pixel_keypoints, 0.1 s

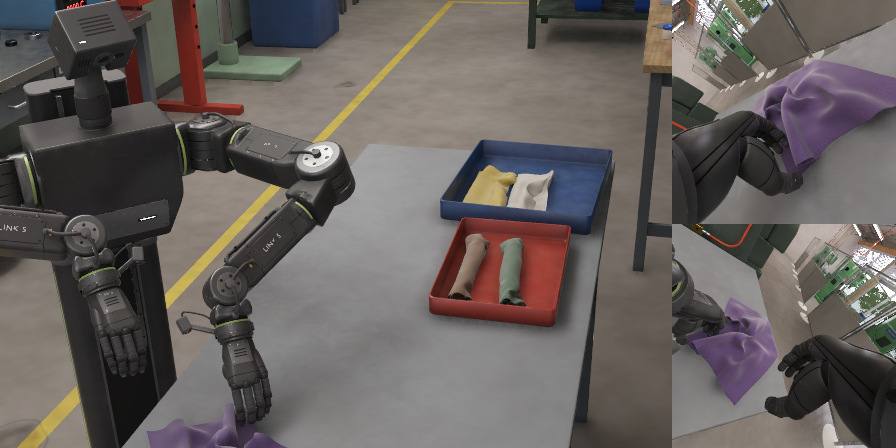R -317 212 1455, 9 93 37, 51 28 -81, 36, tips 12 16 104, 18 64 105, 4 64 105, -11 64 102, -23 65 91. L -154 306 1529, 7 92 39, -31 -35 88, 35, tips 12 -16 104, 18 -63 105, 3 -63 105, -11 -64 102, -23 -66 92. Base. Camera 1757, -5 -90 -43

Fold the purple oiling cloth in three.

R284598500292692499303711501t500500500i500499500r500500500l500500500 L398688502402769502409796502t500500500i500500500r500500500l500500500
